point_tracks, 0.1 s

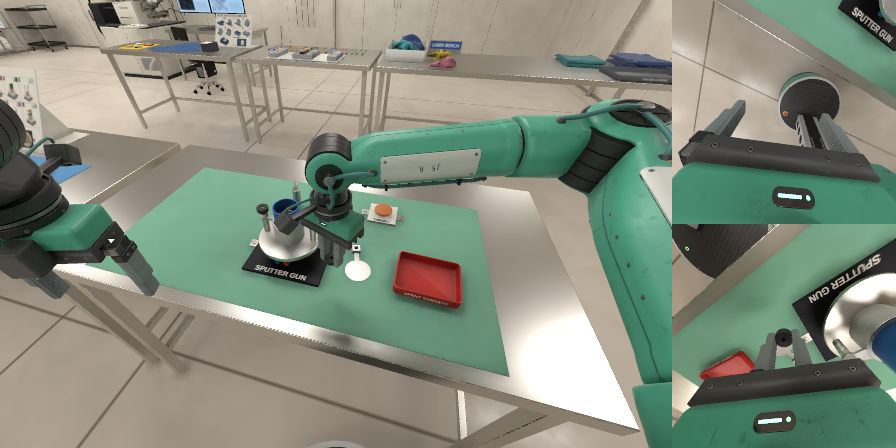R -8 66 529, 0 75 66, -79 -40 45, 23. L -307 82 346, 0 74 68, 100 -2 2, 110. Camera 502, 0 -74 -68
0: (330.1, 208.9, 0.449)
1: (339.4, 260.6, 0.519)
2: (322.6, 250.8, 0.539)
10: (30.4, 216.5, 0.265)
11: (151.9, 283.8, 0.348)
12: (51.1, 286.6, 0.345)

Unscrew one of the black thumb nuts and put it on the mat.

0: (333.6, 231.0, 0.471)
1: (335.6, 276.2, 0.544)
2: (331.3, 269.2, 0.557)
10: (30.6, 216.6, 0.265)
11: (151.9, 283.9, 0.348)
12: (51.1, 286.5, 0.345)
